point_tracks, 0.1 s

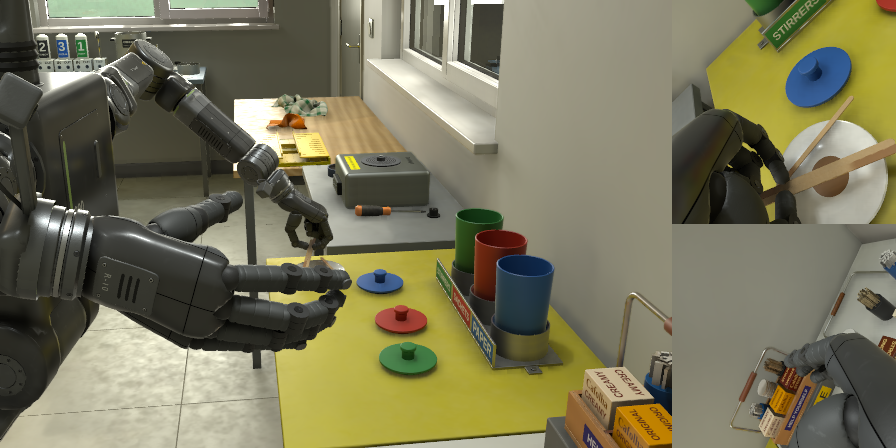R -43 14 550, 65 -18 73, 69 53 -49, 96, tips 15 -12 123, 21 106 124, 4 106 125, -13 107 122, -28 104 102. L -54 58 1622, 4 94 34, -100 4 0, 1, tips 17 -35 106, 19 -56 108, 7 -45 63, -10 -43 56, -22 -42 51. Base. Camera 662, 0 -94 -34
0: (140.8, 280.7, 0.462)
1: (228.9, 201.6, 0.578)
2: (331.3, 286.7, 0.521)
3: (0.015, -0.012, 0.123)
4: (0.021, 0.106, 0.124)
5: (0.004, 0.106, 0.125)
6: (-0.013, 0.107, 0.122)
7: (-0.028, 0.104, 0.102)
10: (307.7, 197.4, 1.582)
11: (305.5, 249.6, 1.622)
12: (315.0, 249.3, 1.622)
13: (0.017, -0.035, 0.106)
14: (0.019, -0.056, 0.108)
15: (0.007, -0.045, 0.063)
16: (-0.010, -0.043, 0.056)
17: (-0.022, -0.042, 0.051)
base: (0.000, 0.000, 0.000)

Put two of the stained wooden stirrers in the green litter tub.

0: (140.6, 280.5, 0.462)
1: (228.8, 201.5, 0.578)
2: (331.1, 286.7, 0.521)
10: (317.0, 190.4, 1.571)
11: (315.2, 242.7, 1.614)
12: (324.3, 242.3, 1.614)
13: (0.017, -0.040, 0.104)
14: (0.020, -0.052, 0.106)
17: (-0.021, -0.041, 0.052)
